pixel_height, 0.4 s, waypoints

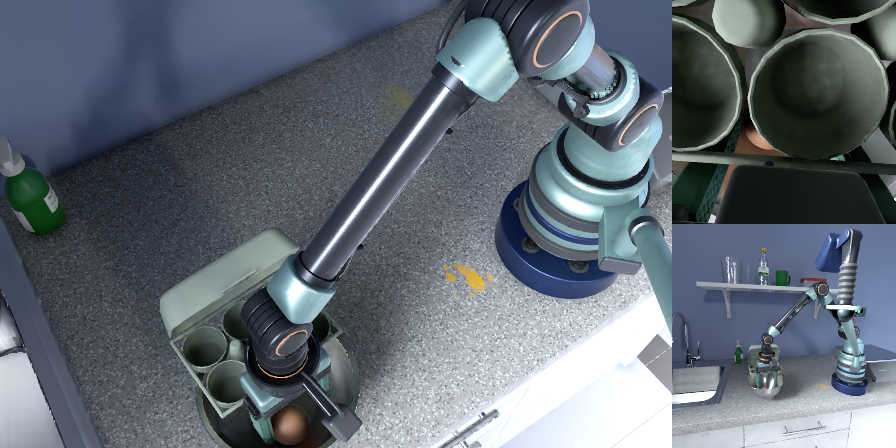R -50 740 252, 1 100 0, 79 -1 61, 61. Camera 786, 0 82 57, 100 0 0

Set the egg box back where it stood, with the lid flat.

R293412050500500500499
